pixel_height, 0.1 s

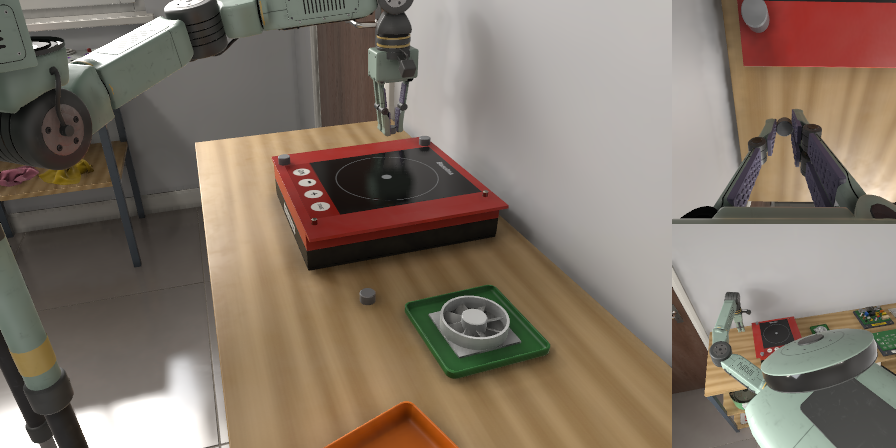R 101 367 1045, 0 100 0, -96 0 -27, 19. Base. Camera 441, -2 50 87, 100 3 0

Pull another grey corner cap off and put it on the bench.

R385135040500500500491 B500500500
